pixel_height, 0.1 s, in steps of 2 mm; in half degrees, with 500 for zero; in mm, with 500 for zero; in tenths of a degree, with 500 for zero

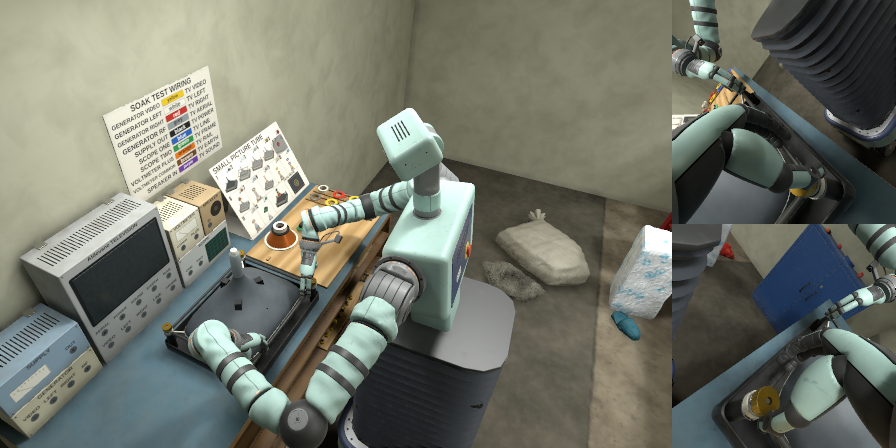R -75 994 924, -1 100 0, -26 0 -97, 55, tips 5 3 104, 20 71 106, 6 70 106. L -206 993 666, 0 100 0, -61 0 -80, 45, tips 30 -13 103, 20 -70 105, 5 -71 105. Base. Camera 1868, 0 63 78, 100 0 0

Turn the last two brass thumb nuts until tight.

R309285437500501500485t513504501i500498500m500498500 L252359437500500500503t484502501i500502500m500502500 B500500500
